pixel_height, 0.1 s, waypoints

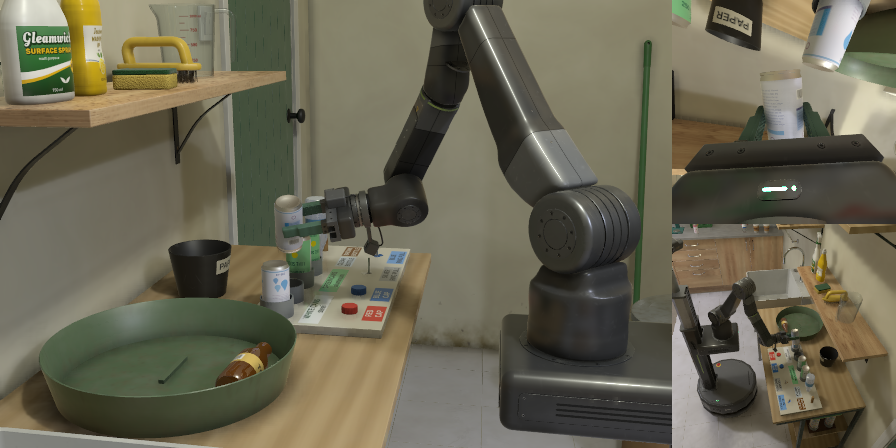R -91 347 1406, -98 17 2, 5 36 -93, 51. Base. Camera 538, 0 24 97, 100 1 0

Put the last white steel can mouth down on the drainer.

R288238147466521504496 B501500500
